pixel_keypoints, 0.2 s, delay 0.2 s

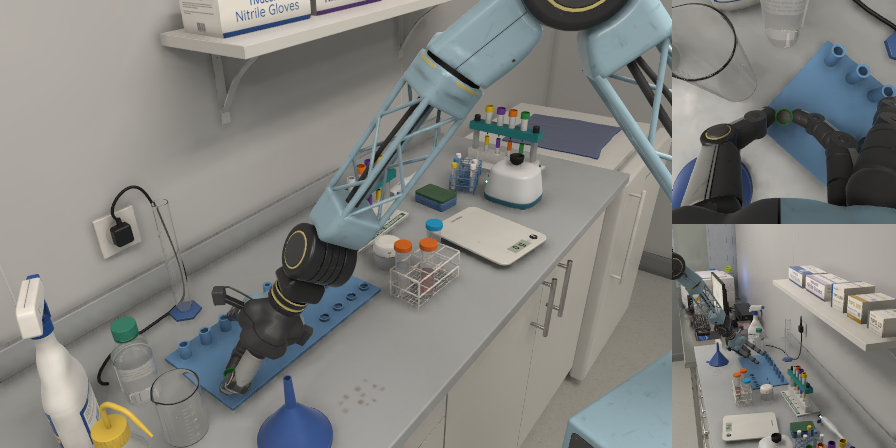R -170 246 908, -53 73 44, 3 -50 86, 19, tips 0 -22 175, 30 121 161, 0 19 177, -30 121 160. Base. Camera 1592, -5 -87 -50

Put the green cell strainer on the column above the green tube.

R442601518406680523409666508t500508497i500487509m500488496r500487510 B500500500
